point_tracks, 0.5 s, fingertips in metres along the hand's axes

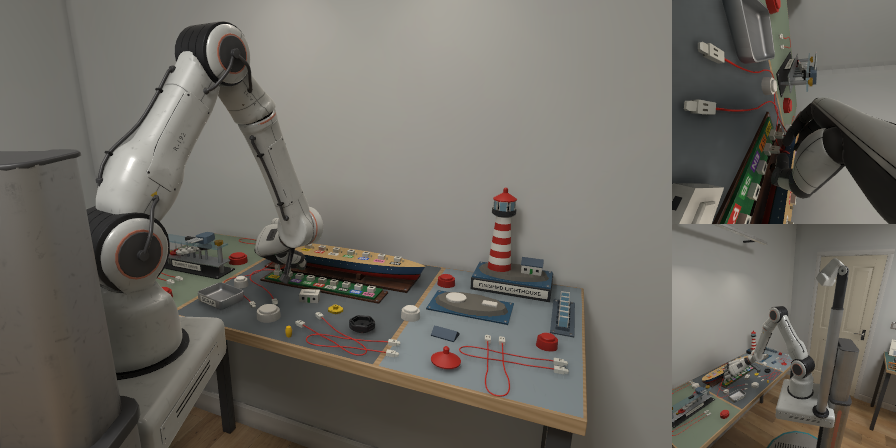R -131 113 1324, 29 44 85, -89 -20 41, 6, tips 24 47 154, 25 87 157, 9 61 105, -14 57 94, -30 56 84. Base. Camera 534, -2 -96 -29
0: (271.1, 245.7, 1.222)
1: (292.4, 263.9, 1.319)
2: (284.7, 261.8, 1.329)
3 thumb: (0.024, 0.047, 0.154)
4 index: (0.025, 0.087, 0.157)
5 middle: (0.009, 0.061, 0.105)
6 ring: (-0.014, 0.057, 0.094)
7 little: (-0.030, 0.056, 0.084)
base: (0.000, 0.000, 0.000)

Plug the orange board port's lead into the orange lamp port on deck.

0: (262.6, 226.4, 1.167)
1: (286.5, 238.0, 1.273)
2: (279.5, 237.6, 1.280)
3 thumb: (0.025, 0.051, 0.153)
4 index: (0.026, 0.083, 0.155)
5 middle: (0.008, 0.062, 0.105)
